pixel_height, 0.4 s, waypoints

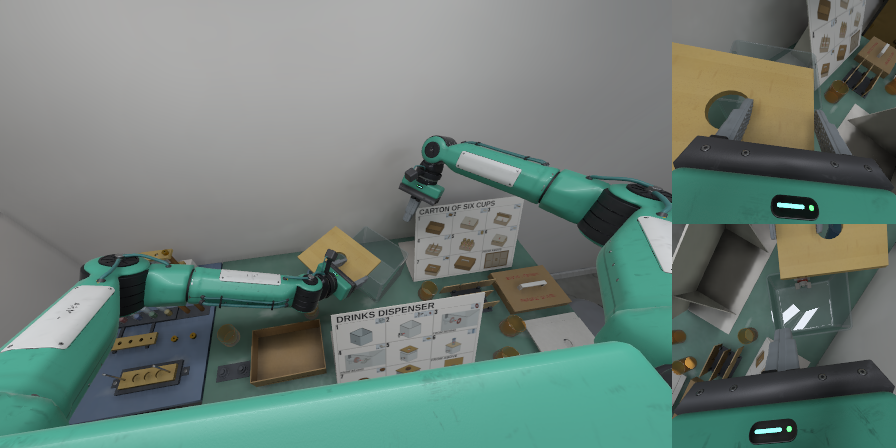R 218 565 506, -26 92 -31, -75 1 66, 0. L 54 685 389, 61 52 59, 70 -2 -71, 77. Base. Camera 898, 0 76 65, 100 0 0

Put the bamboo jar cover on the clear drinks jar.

R407216333 L380261198491495503490 B500500500
